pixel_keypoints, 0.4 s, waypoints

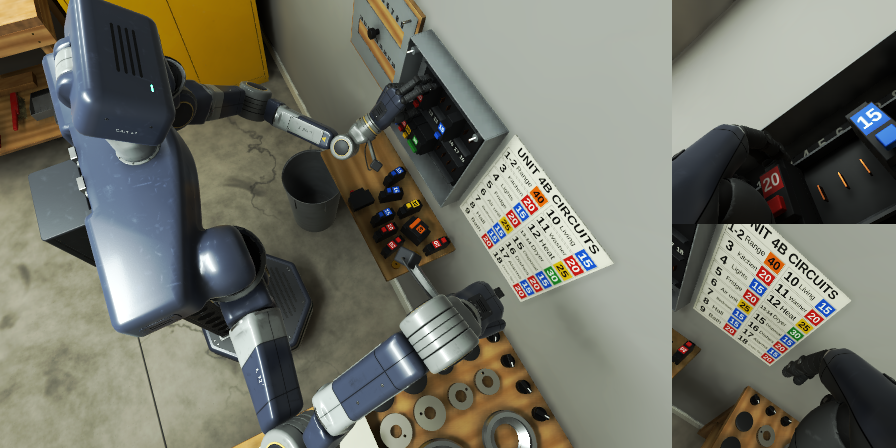R 206 148 650, -3 39 92, 89 -40 20, 96, tips 15 -12 123, 24 105 124, 6 106 125, -10 40 66, -21 39 60. L 222 -314 929, 91 -36 19, -3 41 91, 68, tips 14 -4 124, 24 -87 125, 6 -87 125, -11 -43 56, -22 -42 51. Base. Camera 1989, 3 -39 -92

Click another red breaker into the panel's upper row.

R644604501t500500500i499500500m500500500r500500500l500500500 L549327502589320495596288510t508433473i497533494m499532491r500500500l501500500 B500500500
